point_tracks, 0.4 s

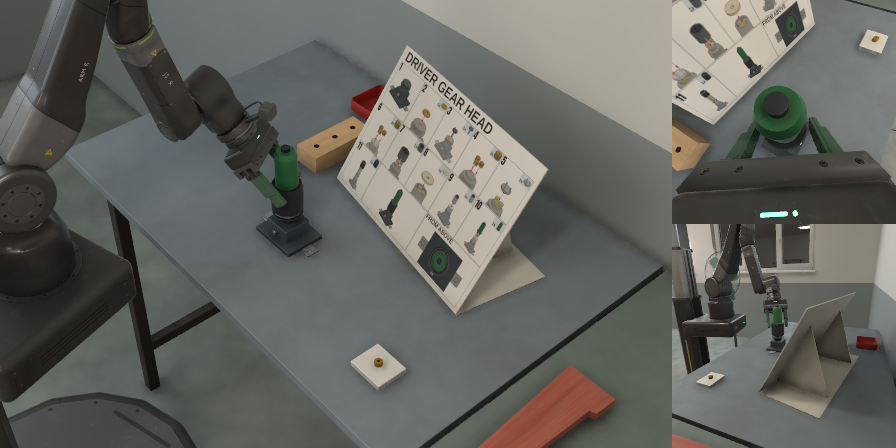R -90 -68 1749, 60 70 39, -29 65 -71, 70. Base. Camera 2022, 0 -74 -67
0: (242.1, 136.3, 1.702)
1: (292.7, 170.0, 1.781)
2: (276.5, 201.2, 1.717)
base: (0.000, 0.000, 0.000)

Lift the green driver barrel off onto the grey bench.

0: (243.3, 132.0, 1.694)
1: (292.9, 166.7, 1.775)
2: (276.5, 197.8, 1.711)
